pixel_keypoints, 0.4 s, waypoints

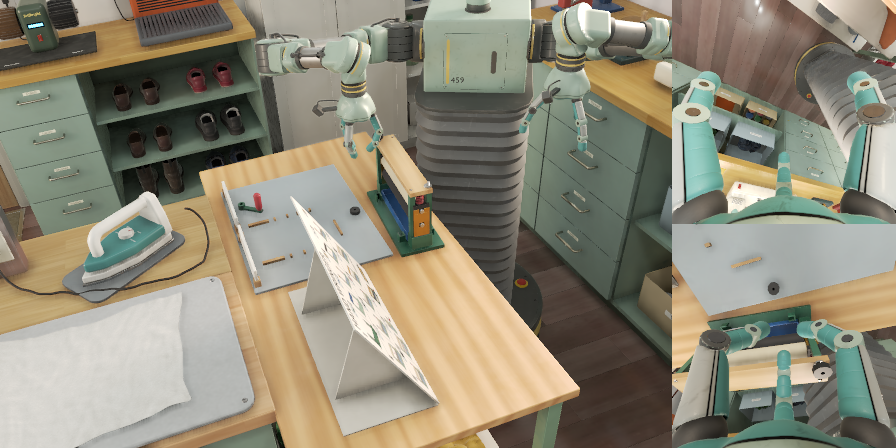R 56 -190 1575, 9 80 60, 42 -57 70, 37, tips 0 -27 146, 23 13 146, -23 13 146. L 511 -216 1435, 9 80 59, -97 -7 23, 142, tips 0 82 147, 71 -41 147, -71 -41 147. Base. Camera 1875, -9 -80 -59

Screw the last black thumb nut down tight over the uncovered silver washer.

R512354509517426507516408510t500501500i500500500m501500500 L729284500 B500500500
